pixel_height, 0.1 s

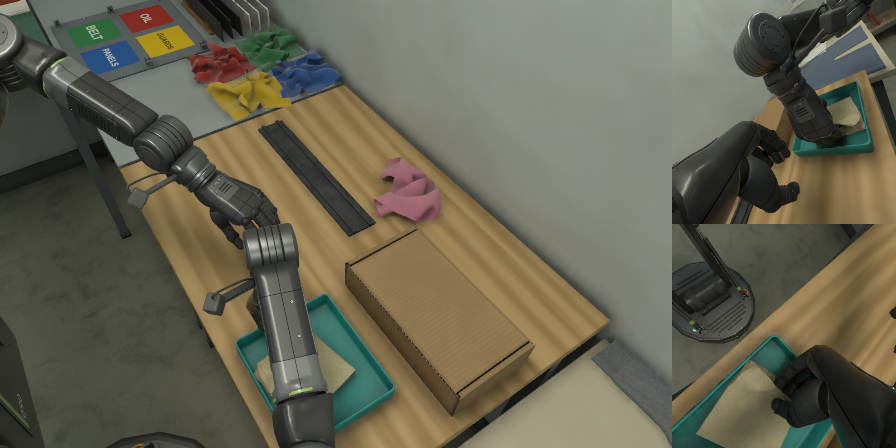R -88 788 418, 38 83 -40, -57 55 61, 12, tips 15 33 125, 21 59 125, 4 60 125, -13 58 122, -28 61 109. L -148 701 556, 22 97 -11, -87 25 43, 34, tips 15 -22 124, 21 -71 126, 4 -72 125, -13 -72 122, -27 -73 109. Base. Camera 841, 0 76 65, 100 0 0

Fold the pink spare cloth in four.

R282340054501500501506t500496500i501505500m500504500r500507500l500506500 L249241141500497500501t500500500i500500500m500500500r500501500l500500500 B500500500
